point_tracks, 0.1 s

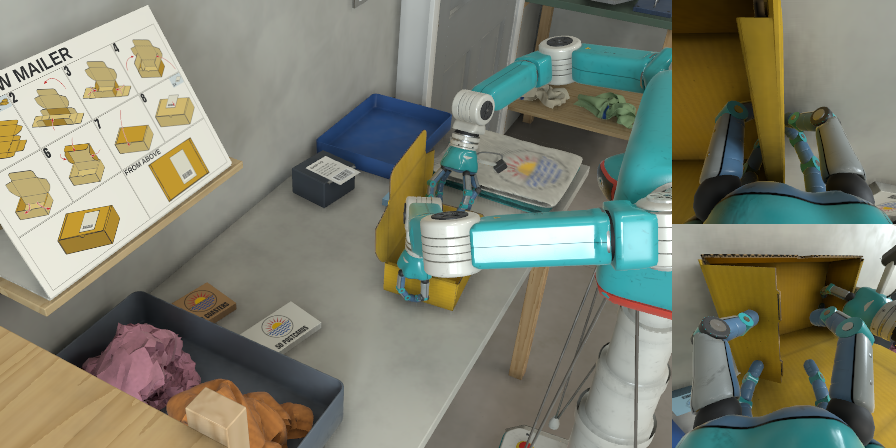R 249 -43 1644, -20 96 21, -91 -11 -39, 75, tips 0 -44 123, 44 0 123, 0 45 123, -46 0 123. L 167 153 1585, -1 81 59, 32 56 -76, 11, tips 0 6 118, 18 0 118, 0 -18 117, -5 0 119. Base. Camera 1868, 1 -81 -59
0: (461.9, 149.4, 1.619)
1: (467.4, 205.6, 1.662)
2: (430.2, 200.6, 1.625)
3: (0.000, -0.044, 0.123)
4: (0.044, 0.000, 0.123)
5: (0.000, 0.045, 0.123)
6: (-0.046, 0.000, 0.123)
10: (418.5, 251.0, 1.514)
11: (417.4, 300.4, 1.573)
12: (411.5, 291.2, 1.597)
13: (0.000, 0.006, 0.118)
14: (0.018, 0.000, 0.118)
15: (0.000, -0.018, 0.117)
16: (-0.005, 0.000, 0.119)
base: (0.000, 0.000, 0.000)

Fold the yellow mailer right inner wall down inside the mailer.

0: (465.0, 142.2, 1.631)
1: (470.9, 197.8, 1.676)
2: (433.6, 193.2, 1.639)
3: (0.000, -0.045, 0.123)
4: (0.045, 0.000, 0.123)
6: (-0.044, 0.000, 0.124)
10: (418.7, 255.7, 1.523)
11: (416.8, 303.2, 1.585)
12: (413.0, 297.3, 1.601)
13: (0.000, -0.007, 0.109)
14: (-0.002, 0.000, 0.107)
15: (0.000, -0.004, 0.112)
16: (0.020, 0.000, 0.099)
